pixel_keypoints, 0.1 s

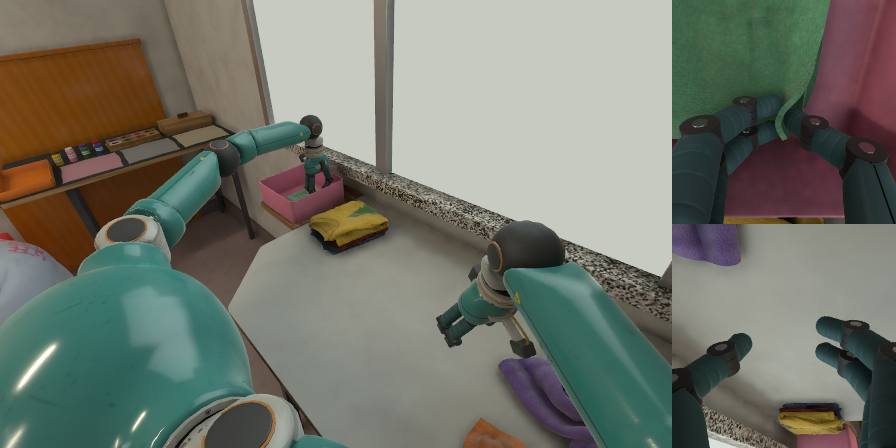R 225 170 558, 8 59 81, -94 30 -13, 50, tips 0 -34 145, 12 33 146, -12 33 146. L -51 -102 1154, 11 82 57, 76 -44 48, 0, tips 0 8 144, 12 -9 145, -12 -9 145. Base. Camera 598, -8 -83 -56

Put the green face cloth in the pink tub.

R655606500651641499616660501t500500500i500500500m500500500 L479404498t500498499i500500500m500501499
